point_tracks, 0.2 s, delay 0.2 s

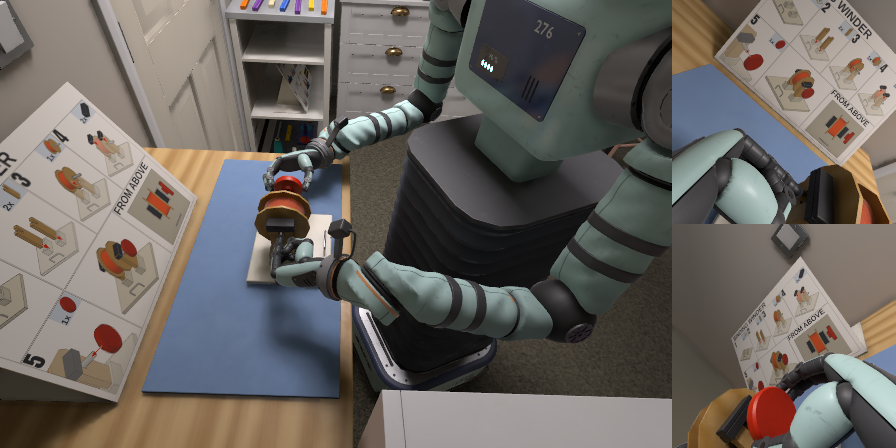R -89 -71 663, 0 74 -67, -100 -3 -3, 45, tips 12 10 104, 20 68 105, 5 68 105. L -88 29 576, -34 -56 75, 82 -57 -5, 0, tips 18 -37 68, 15 -40 104, 5 -37 62. Base. Camera 548, 4 -66 -75
0: (292.8, 146.5, 0.743)
1: (304.9, 185.6, 0.664)
2: (270.0, 184.5, 0.662)
3: (0.012, 0.010, 0.104)
4: (0.020, 0.068, 0.105)
5: (0.005, 0.068, 0.105)
10: (300.9, 293.5, 0.485)
11: (285.9, 237.3, 0.575)
12: (275.9, 244.3, 0.576)
13: (0.018, -0.037, 0.068)
14: (0.015, -0.040, 0.104)
15: (0.005, -0.037, 0.062)
base: (0.000, 0.000, 0.000)

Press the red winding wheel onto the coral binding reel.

0: (292.2, 148.2, 0.739)
1: (300.4, 187.7, 0.659)
2: (273.3, 186.8, 0.658)
3: (0.014, 0.041, 0.096)
4: (0.018, 0.052, 0.102)
5: (0.005, 0.053, 0.101)
10: (301.2, 292.9, 0.486)
11: (286.2, 236.8, 0.576)
12: (276.1, 243.8, 0.577)
13: (0.018, -0.038, 0.068)
